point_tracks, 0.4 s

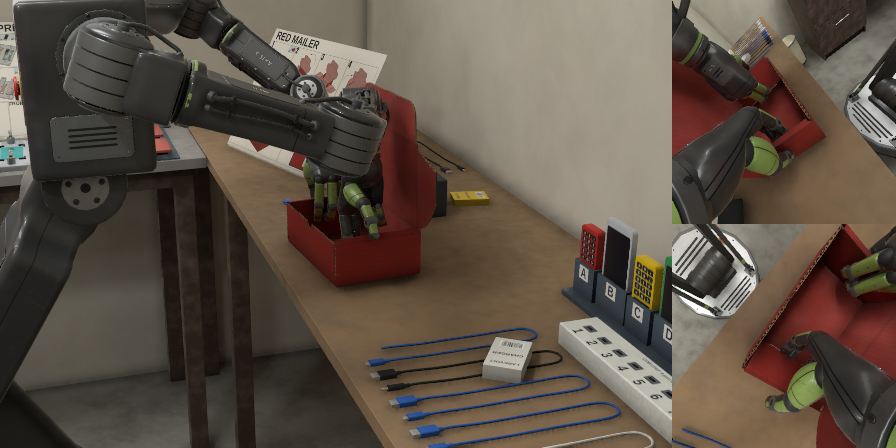R 49 33 1650, 25 88 -40, -24 46 86, 71, tips 15 4 125, 24 90 126, 6 90 125, -9 41 66, -21 39 59. L -28 -17 1840, 0 94 35, -33 -33 88, 3, tips 16 -38 123, 24 -56 124, 5 -55 121, -10 -43 56, -22 -42 51. Base. Camera 1471, -1 -94 -35
0: (346.0, 179.4, 1.698)
1: (372.6, 230.4, 1.611)
2: (357.7, 255.1, 1.689)
3: (0.015, 0.004, 0.125)
4: (0.024, 0.090, 0.126)
5: (0.006, 0.090, 0.125)
6: (-0.009, 0.041, 0.066)
7: (-0.021, 0.039, 0.059)
10: (319.3, 150.2, 1.798)
11: (317.5, 211.6, 1.851)
12: (321.6, 215.8, 1.830)
13: (0.016, -0.038, 0.123)
14: (0.024, -0.056, 0.124)
15: (0.005, -0.055, 0.121)
16: (-0.010, -0.043, 0.056)
17: (-0.022, -0.042, 0.051)
base: (0.000, 0.000, 0.000)

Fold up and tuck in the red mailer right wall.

0: (344.4, 177.0, 1.704)
1: (366.7, 234.3, 1.639)
2: (361.5, 244.1, 1.667)
3: (0.017, 0.045, 0.118)
4: (0.022, 0.071, 0.125)
5: (0.006, 0.070, 0.122)
6: (-0.010, 0.041, 0.061)
7: (-0.021, 0.040, 0.055)
10: (318.5, 152.6, 1.802)
11: (316.9, 214.1, 1.853)
12: (320.4, 217.7, 1.835)
13: (0.018, -0.071, 0.106)
14: (0.022, -0.044, 0.118)
15: (0.005, -0.037, 0.109)
17: (-0.022, -0.041, 0.052)
